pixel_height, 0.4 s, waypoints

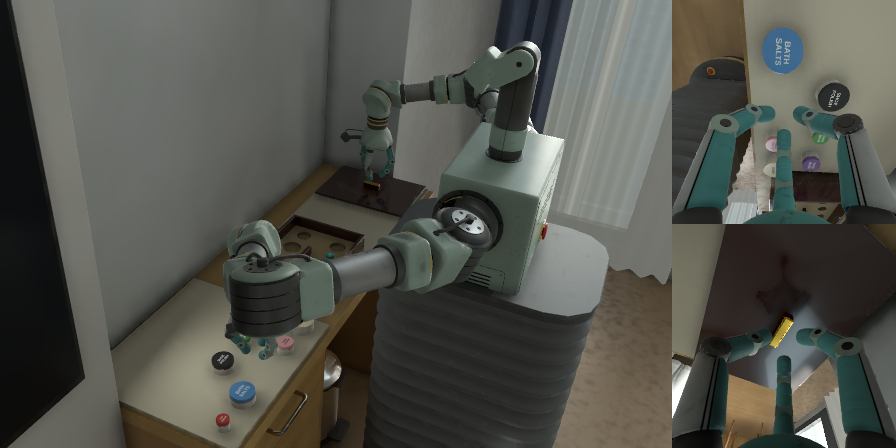R 156 914 1777, 0 100 0, 42 0 91, 32, tips 0 -24 147, 21 12 146, -20 12 147. L -107 897 991, 1 100 1, -99 1 -16, 24, tips 0 20 146, 17 -10 147, -18 -10 147. Base. Camera 985, 3 52 85, 100 -5 0

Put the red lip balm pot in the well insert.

R372172072500500500501t500500501i501501500m500500499 L222402068499474500499t500500501i500500500m500500500 B500500500
